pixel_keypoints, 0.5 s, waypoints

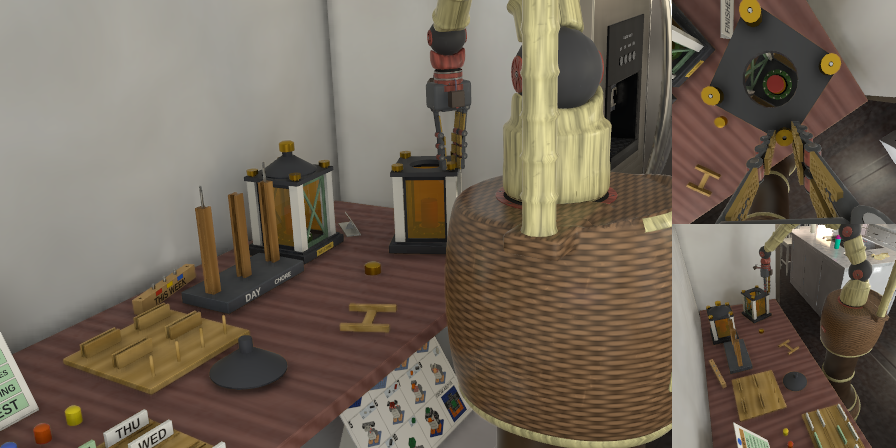R 262 -147 1907, 7 95 31, 94 -17 31, 25. Base. Camera 697, -7 -95 -31

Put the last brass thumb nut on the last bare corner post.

R611327501601406500624401503 B500500500
